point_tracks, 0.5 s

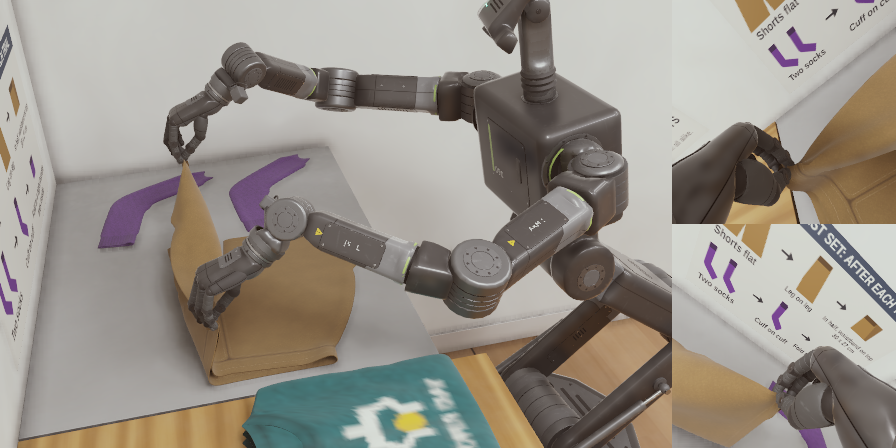R -309 -140 1704, -14 88 46, -96 -2 -26, 0, tips 16 50 120, 23 58 126, 4 54 124, -13 51 122, -28 53 109. L -202 153 1392, -14 88 45, 97 2 26, 0, tips 14 -50 120, 22 -59 126, 5 -58 125, -12 -52 122, -27 -54 109. Base. Camera 1746, -5 -86 -50
0: (188.1, 99.7, 1.648)
1: (189.5, 155.1, 1.707)
2: (179.7, 154.7, 1.701)
3: (0.016, 0.050, 0.120)
4: (0.023, 0.058, 0.126)
5: (0.004, 0.054, 0.124)
6: (-0.013, 0.051, 0.122)
7: (-0.028, 0.053, 0.109)
10: (219.9, 252.6, 1.337)
11: (220.4, 314.3, 1.394)
12: (208.4, 314.5, 1.389)
13: (0.014, -0.050, 0.120)
14: (0.022, -0.059, 0.126)
15: (0.005, -0.058, 0.125)
16: (-0.012, -0.052, 0.122)
17: (-0.027, -0.054, 0.109)
base: (0.000, 0.000, 0.000)

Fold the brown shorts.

0: (169.8, 105.0, 1.628)
1: (171.8, 161.0, 1.685)
2: (161.8, 160.8, 1.680)
3: (0.021, 0.081, 0.099)
4: (0.019, 0.032, 0.113)
5: (0.005, 0.044, 0.119)
7: (-0.027, 0.053, 0.109)
10: (205.4, 260.3, 1.318)
11: (205.8, 322.7, 1.375)
12: (193.7, 322.9, 1.369)
13: (0.021, -0.079, 0.099)
14: (0.019, -0.033, 0.113)
15: (0.005, -0.046, 0.119)
base: (-0.031, 0.005, -0.027)
